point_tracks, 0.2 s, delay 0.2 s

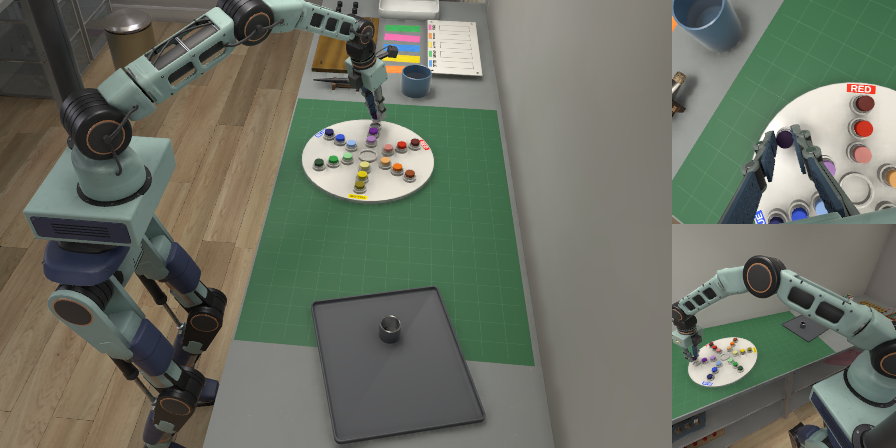R 113 -316 1739, 22 55 81, 64 54 -54, 24. Base. Camera 1867, 0 -72 -69
0: (367.6, 77.9, 1.642)
1: (370.1, 106.0, 1.751)
2: (380.9, 113.1, 1.727)
base: (0.000, 0.000, 0.000)

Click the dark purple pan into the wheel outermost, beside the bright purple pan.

0: (367.0, 84.8, 1.656)
1: (370.7, 113.0, 1.762)
2: (379.0, 118.5, 1.744)
